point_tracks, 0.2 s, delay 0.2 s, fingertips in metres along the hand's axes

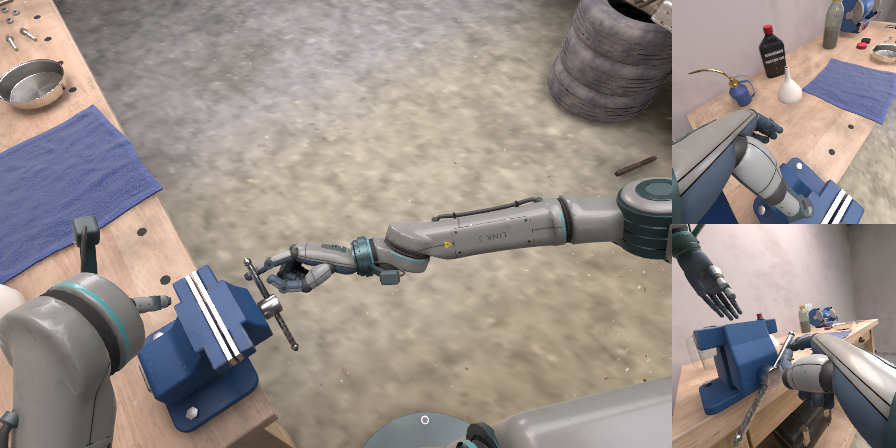R -89 119 687, -63 77 12, -77 -63 -6, 0, tips 33 78 95, 26 109 117, 5 29 74, -8 26 68, -19 29 64. L -265 109 520, 16 6 99, 95 -27 -14, 93, tips 15 10 122, 21 -103 119, 4 -105 123, -13 -106 119, -28 -102 98. Camera 1570, -3 -52 -85
0: (326.7, 240.3, 0.672)
1: (284.5, 301.0, 0.688)
2: (274.8, 293.3, 0.687)
3 thumb: (0.033, 0.078, 0.095)
4 index: (0.026, 0.109, 0.117)
5 middle: (0.005, 0.029, 0.074)
6 ring: (-0.008, 0.026, 0.068)
7 little: (-0.019, 0.029, 0.064)
10: (32.0, 331.0, 0.402)
11: (158.6, 301.7, 0.512)
12: (76.1, 323.7, 0.528)
13 thumb: (0.015, 0.010, 0.122)
14 index: (0.021, -0.103, 0.119)
15 middle: (0.004, -0.105, 0.123)
16 ring: (-0.013, -0.106, 0.119)
17 little: (-0.028, -0.102, 0.098)

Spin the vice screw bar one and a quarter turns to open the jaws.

0: (344.1, 252.9, 0.627)
1: (298.5, 317.6, 0.642)
2: (288.0, 309.4, 0.641)
3 thumb: (0.033, 0.079, 0.094)
4 index: (0.031, 0.112, 0.114)
5 middle: (0.005, 0.029, 0.075)
6 ring: (-0.008, 0.026, 0.069)
7 little: (-0.018, 0.029, 0.065)
10: (32.2, 331.5, 0.401)
11: (158.8, 302.0, 0.512)
12: (76.3, 324.0, 0.527)
